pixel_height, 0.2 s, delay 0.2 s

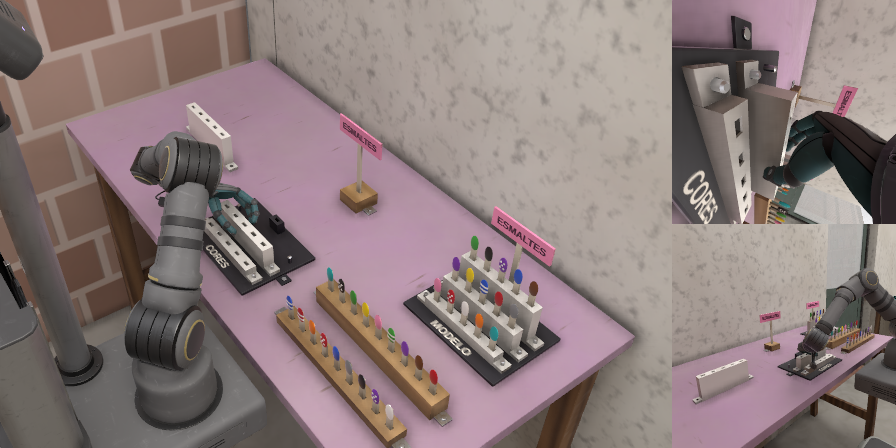R -190 991 1138, 52 61 -60, 77 -4 64, 34, tips 12 16 105, 17 63 105, 3 63 106. Base. Camera 1046, 0 66 75, 100 0 0

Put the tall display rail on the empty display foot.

R239207099500500500501t501499500i500500500m500500500 B500500500
